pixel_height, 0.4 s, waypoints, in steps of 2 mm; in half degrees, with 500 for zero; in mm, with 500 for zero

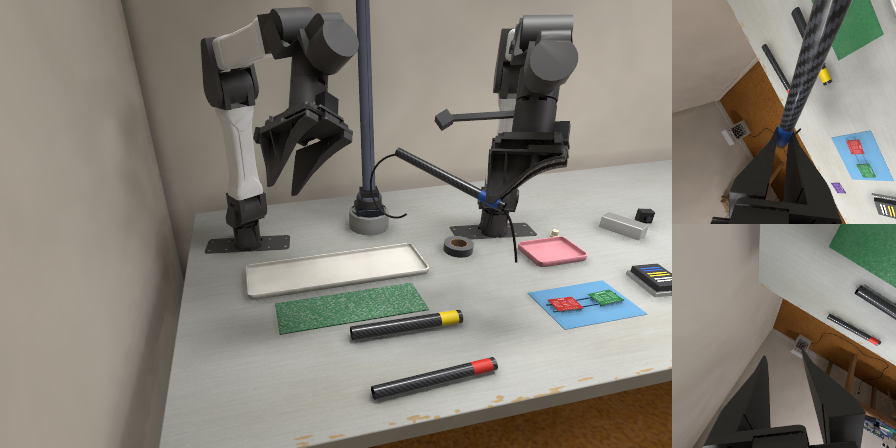R -84 243 601, -5 72 -69, 65 55 53, 44. L 230 275 610, -16 87 -47, 49 49 73, 15. Camera 1325, -1 46 89, 100 3 0

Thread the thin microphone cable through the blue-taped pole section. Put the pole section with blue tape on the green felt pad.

R231221522515542459500 L452209504516555487491
